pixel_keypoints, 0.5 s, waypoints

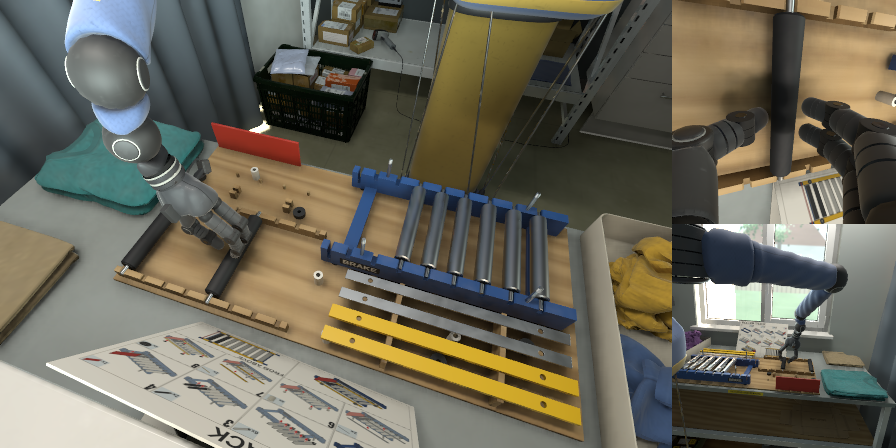R -224 39 697, 31 64 70, 90 6 -44, 33, tips 0 -28 177, 15 27 178, -15 27 178. Base. Camera 653, 0 -59 -81

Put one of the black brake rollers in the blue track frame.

R364481530389536523406539528t500501500i500500500m500500500 B500501500
